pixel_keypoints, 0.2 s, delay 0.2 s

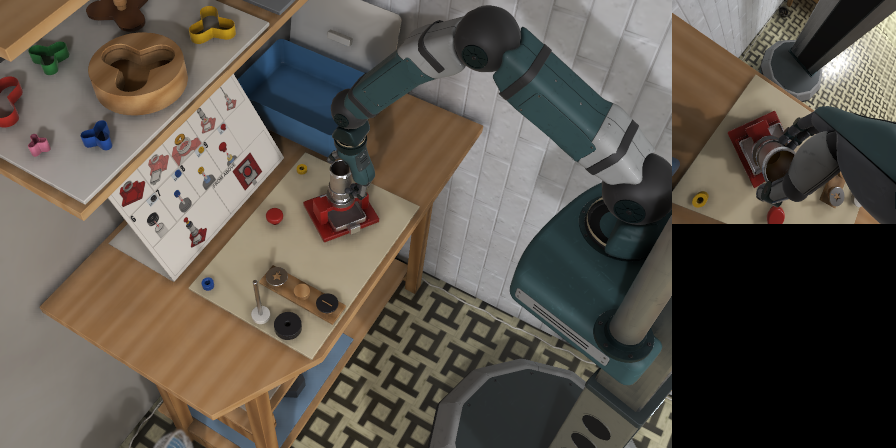R 16 -107 1660, -43 15 89, 59 79 16, 61, tips 15 6 125, 21 83 126, 4 82 125. Base. Camera 1426, -1 -59 -81

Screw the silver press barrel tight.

R530409499498407501514443499t500506500i499494499m500497499 B500500500
